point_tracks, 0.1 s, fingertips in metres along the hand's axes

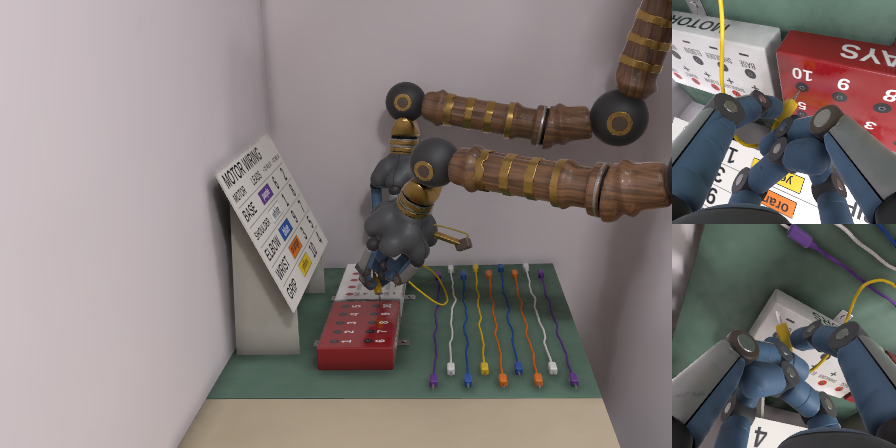R 133 32 1861, -3 99 16, -34 14 -93, 0, tips 0 18 149, 13 9 177, 0 -24 111, -13 -3 179. L 76 101 1626, -29 71 64, 54 67 -50, 0, tips 0 -17 149, 14 -1 179, 0 25 110, -13 0 178. Base. Camera 600, -6 -97 -25
0: (401.4, 180.7, 1.842)
1: (400.3, 237.4, 1.871)
2: (397.7, 238.9, 1.852)
3 thumb: (0.000, 0.018, 0.149)
4 index: (0.013, 0.009, 0.177)
5 middle: (0.000, -0.024, 0.111)
6 ring: (-0.013, -0.003, 0.179)
10: (399.4, 232.0, 1.550)
11: (380.0, 282.6, 1.621)
12: (373.8, 274.8, 1.631)
13 thumb: (0.000, -0.017, 0.149)
14 index: (0.014, -0.001, 0.179)
15 middle: (0.000, 0.025, 0.110)
16 ring: (-0.013, 0.000, 0.178)
base: (0.000, 0.000, 0.000)

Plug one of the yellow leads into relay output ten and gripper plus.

0: (401.9, 176.8, 1.839)
1: (397.7, 234.4, 1.860)
2: (393.9, 235.0, 1.842)
3 thumb: (0.000, 0.021, 0.146)
4 index: (0.010, 0.009, 0.176)
5 middle: (0.000, -0.026, 0.114)
6 ring: (-0.010, -0.002, 0.178)
10: (398.9, 232.3, 1.550)
11: (379.6, 283.0, 1.621)
12: (373.3, 275.0, 1.632)
13 thumb: (0.000, -0.021, 0.146)
14 index: (0.007, -0.001, 0.175)
15 middle: (0.000, 0.026, 0.113)
16 ring: (-0.006, 0.000, 0.174)
